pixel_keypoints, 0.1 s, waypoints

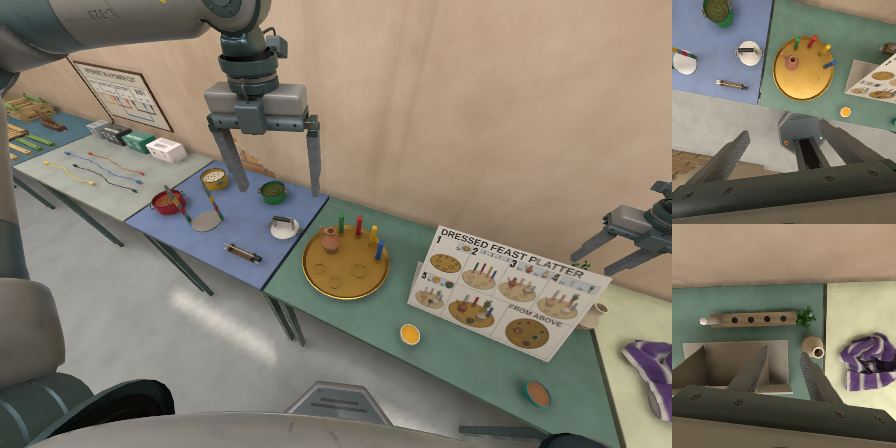R 671 102 585, 2 63 77, 81 44 -38, 61. L -107 -72 422, 0 67 75, 99 7 -7, 128. Base. Camera 739, 0 -66 -75

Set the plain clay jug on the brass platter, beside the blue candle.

R815535500747562497787585500 L426347501481446501405438501 B500500500
